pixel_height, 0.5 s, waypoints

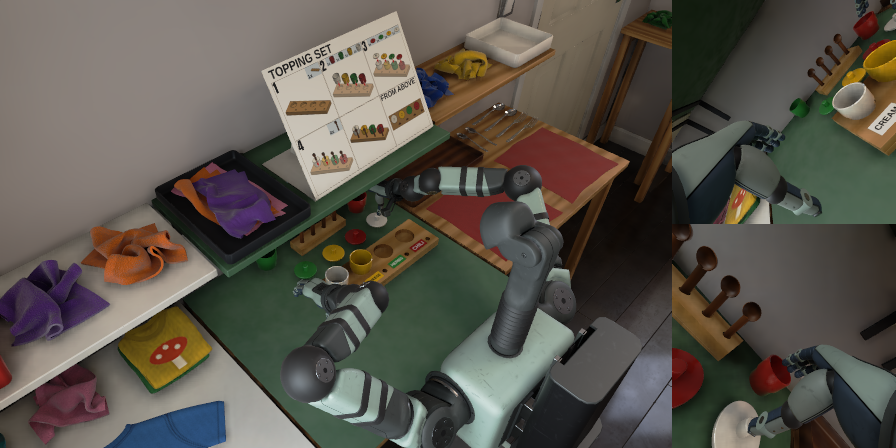R 89 1096 1259, -22 95 24, -64 -32 70, 76, tips 13 -5 104, 17 84 105, 3 84 105, -11 85 102. L -57 1041 830, -17 97 18, 65 25 -72, 81, tips 12 8 104, 18 -86 105, 3 -87 105, -10 -87 103. Base. Camera 1165, -1 69 73, 100 1 0

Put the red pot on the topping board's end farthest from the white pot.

R356192066494500495501t500499500i501500500m500501500r500500500 L315303124500500500500t500501501i500499500m500500500 B500500500
